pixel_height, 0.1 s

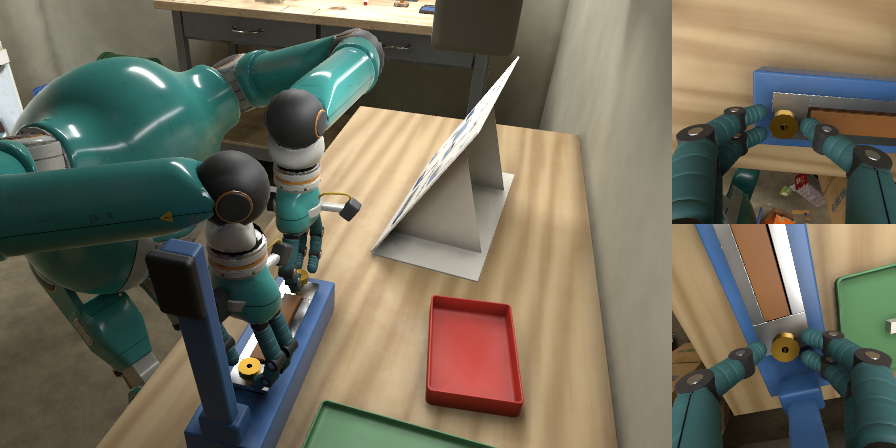R -94 493 455, 0 100 0, 88 0 -48, 31, tips 0 -25 146, 12 23 146, -12 23 147. L -42 493 628, 1 100 1, -25 1 -97, 30, tips 0 24 145, 12 -23 147, -12 -23 146. Base. Camera 588, 1 55 84, 100 -2 0

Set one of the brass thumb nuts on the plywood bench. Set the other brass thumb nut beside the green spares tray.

R248361095500555500499t500500499i500500500m500499500 L299271094500556500499t500499500i500500500m500500500 B500500500
